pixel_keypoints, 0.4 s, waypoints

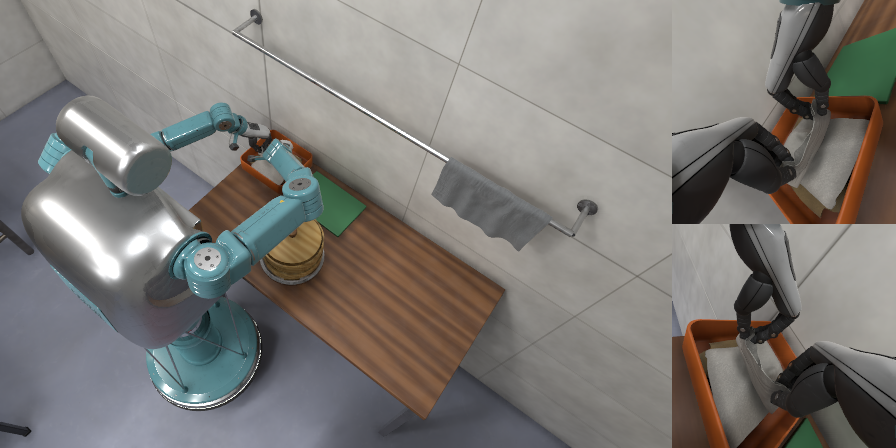R -182 -208 1606, -6 49 87, 20 -85 49, 0, tips 16 41 123, 22 53 125, 4 50 124. L -263 -262 1631, -5 50 87, -89 36 -26, 0, tips 15 -43 123, 21 -55 125, 4 -54 123. Base. Camera 1372, 6 -50 -87

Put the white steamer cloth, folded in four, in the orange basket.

R445381513444422507446416508t501516494i498487495m500495498 L423362511419399507425396508t502486494i499512495m500502499
